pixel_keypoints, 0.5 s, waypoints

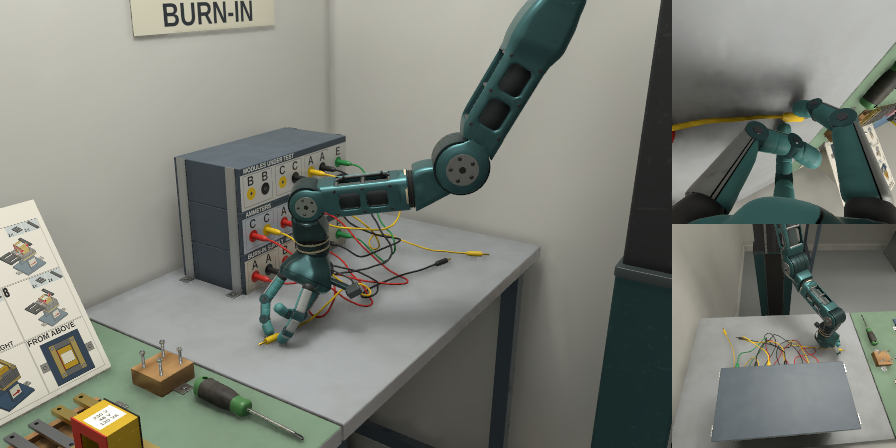R -97 193 1192, -40 91 -8, -60 -33 -73, 30, tips 0 30 106, 17 10 153, -17 10 152. Base. Camera 1441, -1 -94 -34

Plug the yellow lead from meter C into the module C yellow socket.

R472568500452664497437657503t500500501i472484482m528484482 B500500500
